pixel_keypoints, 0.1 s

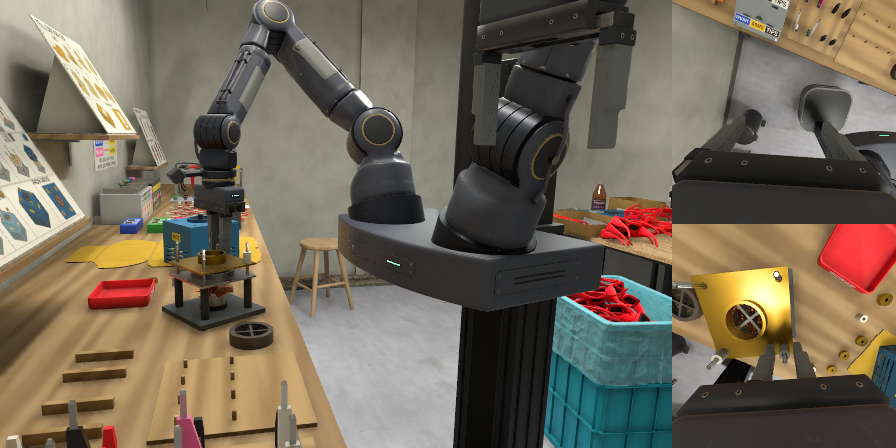R -231 44 1002, -2 98 17, -72 -13 68, 26. L 171 -78 428, -2 98 17, -47 -16 87, 110. Base. Camera 337, 2 -98 -17

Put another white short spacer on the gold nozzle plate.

R383441500 L711143500644362500769363500 B500500500
